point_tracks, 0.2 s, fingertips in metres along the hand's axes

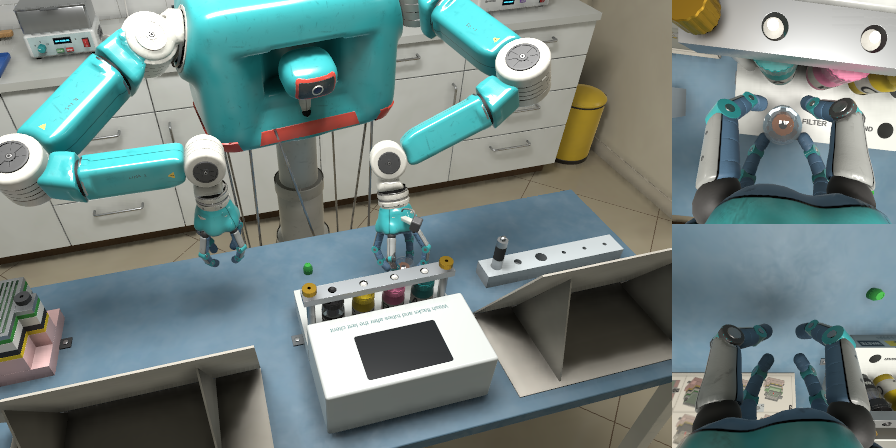R -217 56 1029, 1 76 65, 86 32 -40, 38, tips 0 -26 123, 26 0 123, 0 26 123, -26 0 123. L 133 83 1049, 17 95 27, -44 32 -84, 52, tips 0 33 123, 32 0 123, 0 -33 123, -33 0 123. Base. Camera 838, -2 -76 -65
0: (213.1, 203.3, 0.951)
1: (211.8, 246.5, 1.041)
2: (235.0, 256.9, 1.017)
3 thumb: (0.000, -0.026, 0.123)
4 index: (0.026, 0.000, 0.123)
5 middle: (0.000, 0.026, 0.123)
6 ring: (-0.026, 0.000, 0.123)
10: (393.8, 206.8, 1.016)
11: (396.0, 271.9, 1.018)
12: (408.1, 257.8, 1.079)
13 thumb: (0.000, 0.033, 0.123)
14 index: (0.032, 0.000, 0.123)
15 middle: (0.000, -0.033, 0.123)
16 ring: (-0.033, 0.000, 0.123)
base: (0.000, 0.000, 0.000)

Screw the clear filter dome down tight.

0: (212.8, 203.4, 0.951)
1: (211.4, 246.6, 1.041)
2: (234.9, 257.1, 1.017)
10: (383.2, 211.4, 1.007)
11: (403.2, 273.5, 1.015)
12: (400.2, 256.9, 1.082)
